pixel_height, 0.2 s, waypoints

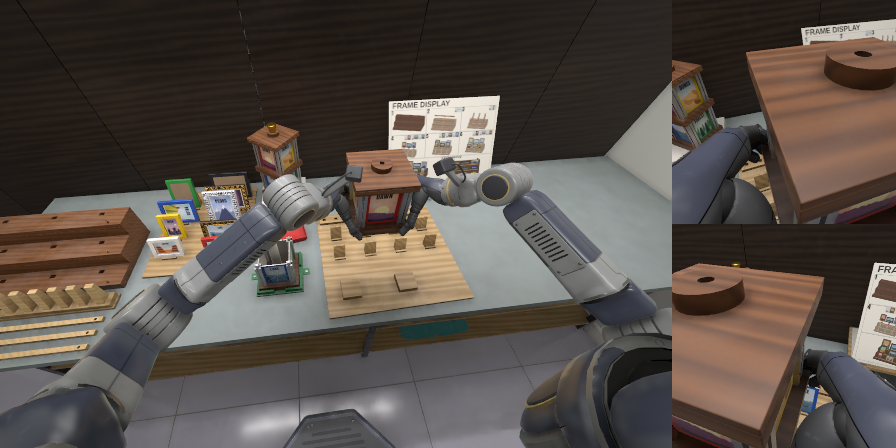R 137 448 437, -58 81 -8, -14 0 99, 96, tips 15 -19 118, 20 116 117, 3 116 119, -13 113 118, -29 110 98. L 43 448 424, 56 83 7, 13 0 -99, 96, tips 14 19 119, 20 -117 116, 4 -117 119, -12 -114 117, -29 -111 98. Base. Head -7 48. Camera 778, 0 75 66, 100 0 0

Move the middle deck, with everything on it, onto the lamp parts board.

R410212326500499500500t498525506i500478507m502488502r500500500l500501500 L371216326500501500500t499475506i500518506m501514503r500500500l500500500 B500500500
